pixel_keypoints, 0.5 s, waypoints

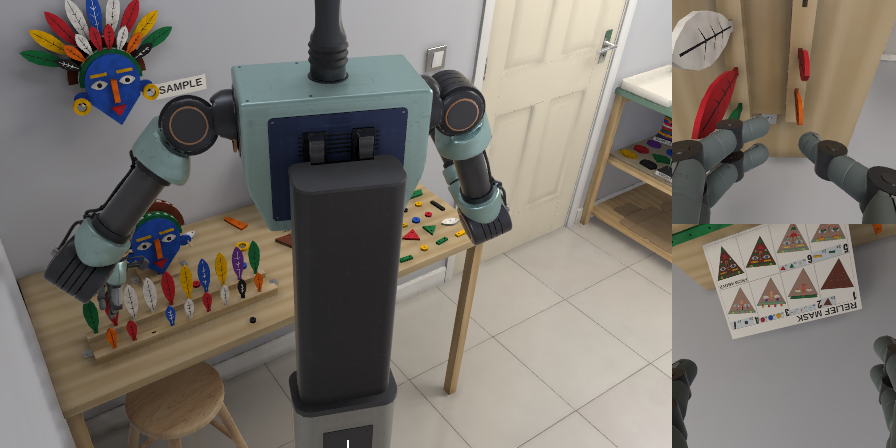R 117 -278 1677, -36 7 93, -93 10 -36, 126, tips 0 -75 146, 12 74 147, -12 74 147. L -545 203 1525, -23 87 43, 53 48 -70, 21, tips 0 20 145, 12 -19 147, -12 -19 147. Base. Camera 1979, 1 -81 -58

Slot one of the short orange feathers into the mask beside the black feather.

R563326501i500500500m500500500 L285600516279669511273651514t500500500i500499500m500500500 B500500500
